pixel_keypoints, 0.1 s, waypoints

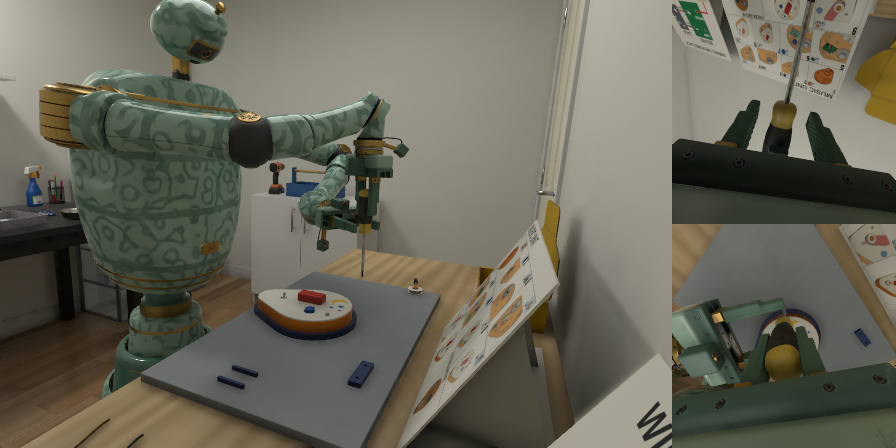R 68 -34 884, -3 98 18, 59 16 -79, 29. L 64 5 894, 59 23 -78, 81 -8 58, 56. Base. Camera 1150, 4 -98 -19

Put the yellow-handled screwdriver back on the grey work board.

R531396500523475496534478505 L497486496540502496515505496 B500500500
